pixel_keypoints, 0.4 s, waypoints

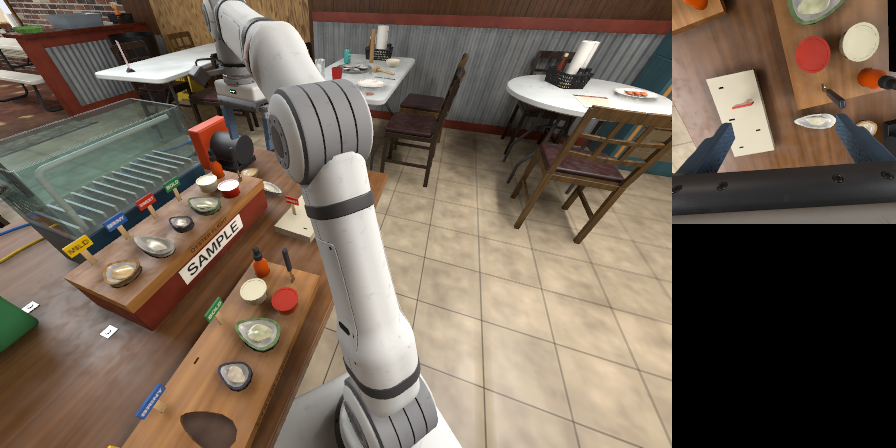R -201 -202 608, -2 77 64, -87 -34 37, 107. Base. Camera 498, 0 -74 -68

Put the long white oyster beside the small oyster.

R410295640439378628403361627 B500500500
